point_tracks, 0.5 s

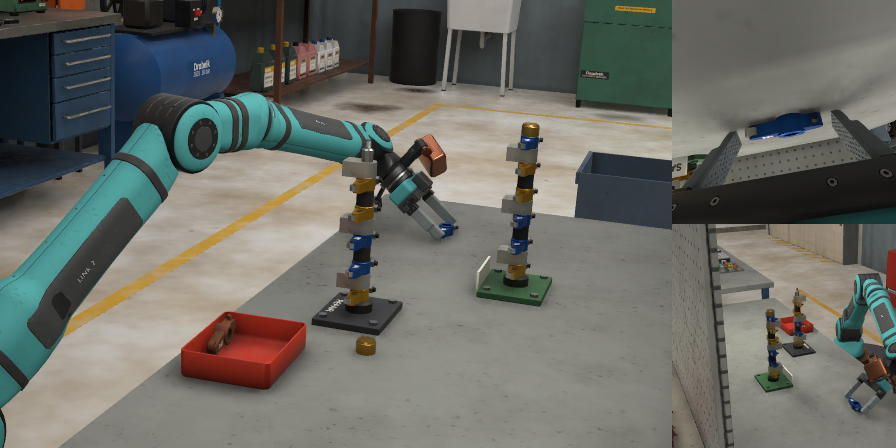R 219 4 2279, 69 72 -5, 31 -24 92, 106. Camera 615, 5 -96 -26
0: (401.5, 183.0, 2.284)
1: (435.6, 232.8, 2.221)
2: (449.3, 218.0, 2.336)

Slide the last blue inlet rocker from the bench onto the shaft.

0: (402.0, 182.9, 2.284)
1: (438.0, 230.7, 2.236)
2: (448.0, 219.9, 2.321)
